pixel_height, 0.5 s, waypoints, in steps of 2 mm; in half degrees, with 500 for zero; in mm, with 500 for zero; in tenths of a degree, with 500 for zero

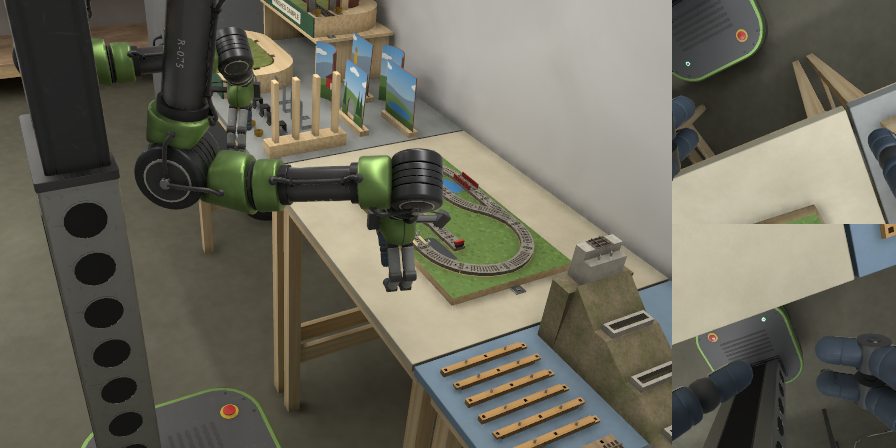R 118 689 884, 0 100 0, 19 0 -98, 37, tips 0 -28 129, 12 27 131, -12 27 130. L -182 688 1371, 0 100 0, 8 0 100, 116, tips 0 67 145, 12 -66 146, -12 -66 146. Base. Camera 1663, 2 55 83, 100 -4 0

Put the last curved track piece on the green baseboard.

done
